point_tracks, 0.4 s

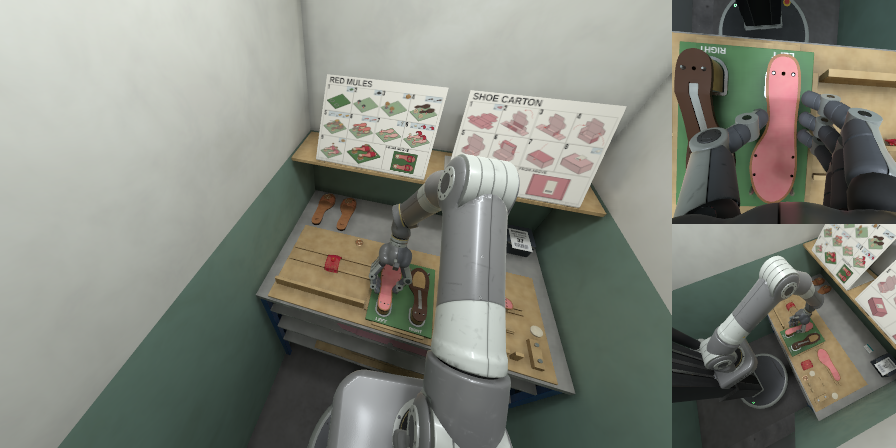R 188 227 931, -14 91 39, -96 -23 18, 41, tips 0 -34 176, 30 31 178, 0 31 178, -30 32 178. Base. Camera 1710, 0 -68 -73
0: (393.5, 256.6, 0.885)
1: (394.3, 286.9, 0.925)
2: (377.7, 282.4, 0.936)
3: (0.000, -0.034, 0.176)
4: (0.030, 0.031, 0.178)
5: (0.000, 0.031, 0.178)
6: (-0.030, 0.032, 0.178)
base: (0.000, 0.000, 0.000)

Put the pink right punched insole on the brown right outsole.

0: (409.2, 252.5, 0.848)
1: (407.1, 283.6, 0.893)
2: (390.1, 276.7, 0.911)
